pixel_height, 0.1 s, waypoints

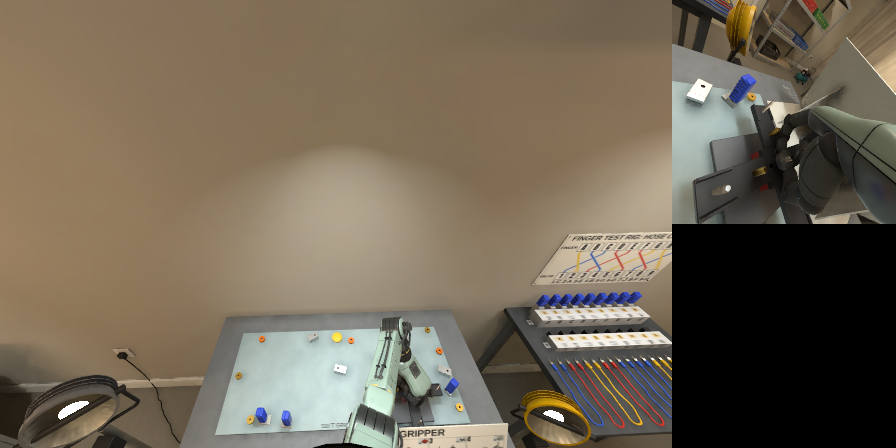R 260 983 334, -11 99 -9, 66 0 -75, 4, tips 9 39 129, 36 71 130, 8 53 91, -13 49 82. Base. Camera 1068, 0 60 80, 100 0 0

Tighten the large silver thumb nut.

R409391085500499500501t508499499i493500498m500500500r500500498 B500500500
